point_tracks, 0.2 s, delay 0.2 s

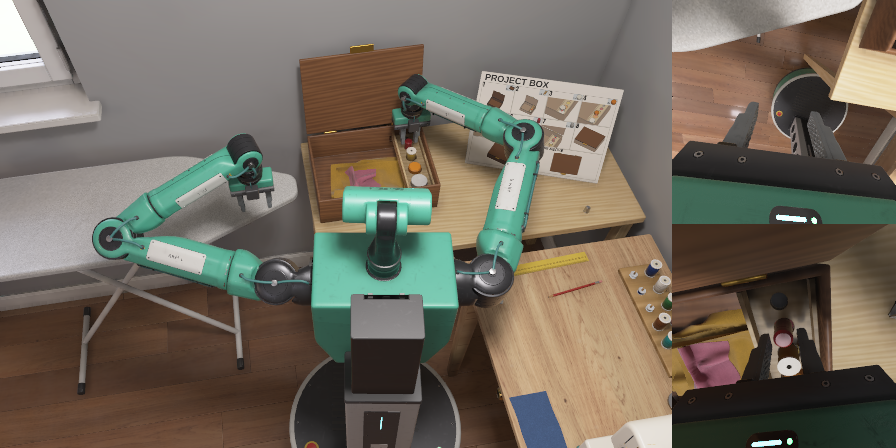R 231 -269 2049, 3 58 82, 99 -14 6, 31. L -213 -52 1730, 3 58 82, 99 -15 7, 60. Base. Camera 2430, -3 -58 -82
0: (410.6, 110.7, 1.951)
1: (400.3, 139.0, 2.047)
2: (415.9, 136.9, 2.050)
10: (248.9, 175.0, 1.632)
11: (270.0, 201.4, 1.732)
12: (240.3, 205.7, 1.727)
base: (0.000, 0.000, 0.000)

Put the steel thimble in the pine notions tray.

0: (429.6, 104.3, 1.895)
1: (417.9, 132.8, 1.994)
2: (434.1, 131.3, 1.996)
10: (248.8, 175.1, 1.632)
11: (269.8, 201.5, 1.732)
12: (240.2, 205.8, 1.727)
